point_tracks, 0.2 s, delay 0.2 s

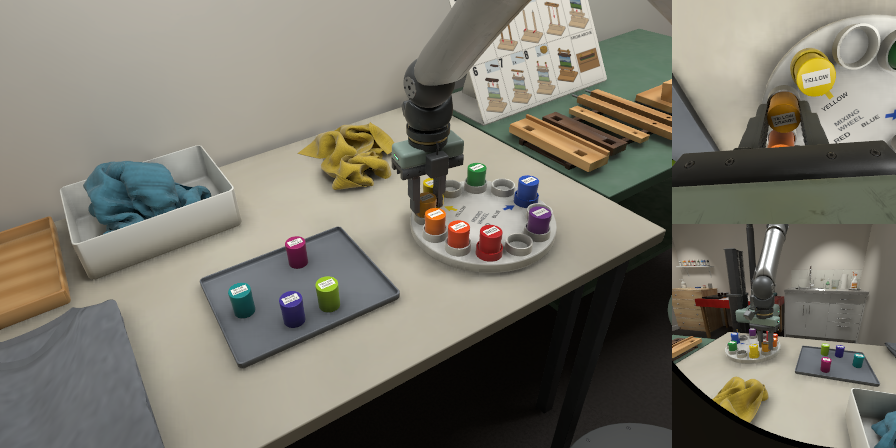R 160 -39 940, 8 79 60, 94 -26 21, 33. Base. Camera 1361, -9 -80 -60
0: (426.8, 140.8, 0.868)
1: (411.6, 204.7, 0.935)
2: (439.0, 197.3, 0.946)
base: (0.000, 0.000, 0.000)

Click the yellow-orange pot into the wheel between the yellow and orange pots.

0: (426.7, 139.4, 0.868)
1: (405.9, 205.2, 0.931)
2: (444.4, 194.9, 0.947)
